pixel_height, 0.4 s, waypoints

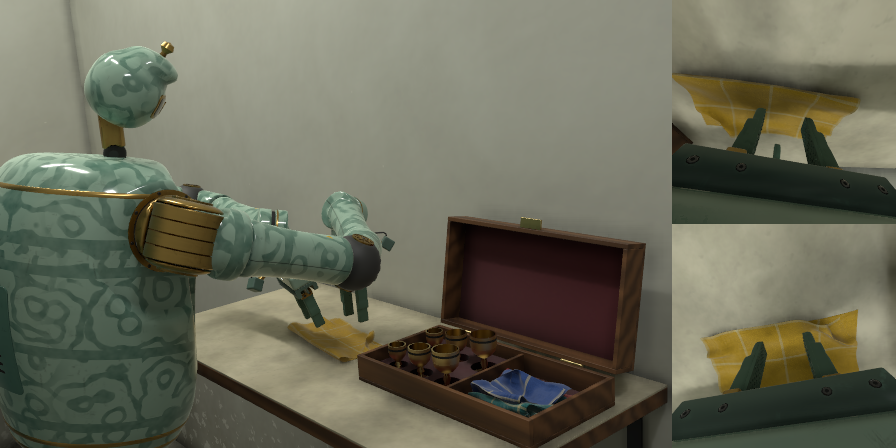R -4 536 1610, 3 100 0, 50 -1 -87, 48. L -91 533 1599, 30 94 17, -40 -3 92, 47. Base. Camera 586, -2 21 98, 100 8 0

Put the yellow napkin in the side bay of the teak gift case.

R350317038500503501500 L319322042497491498500 B500500500
